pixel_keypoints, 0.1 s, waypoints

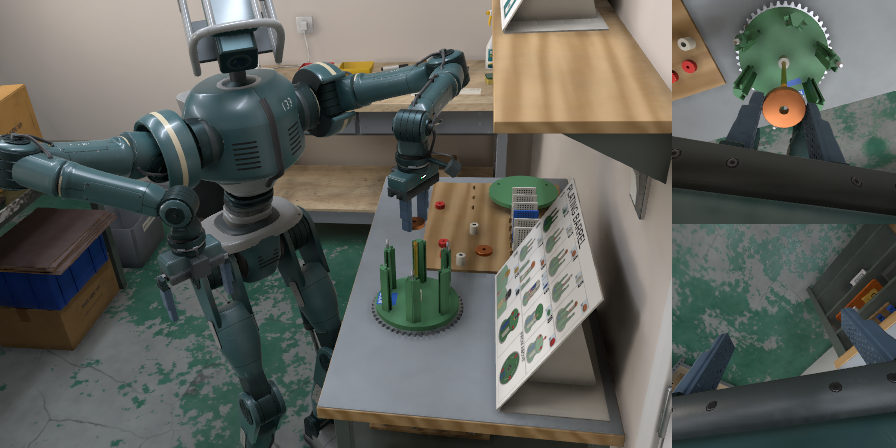R -261 148 1257, 8 86 50, 78 -37 50, 110. L 163 -8 1342, 9 86 50, -68 42 -61, 41. Base. Camera 905, -8 -86 -50

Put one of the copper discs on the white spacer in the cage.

R353535500 L576438514570522516585506511 B500500500
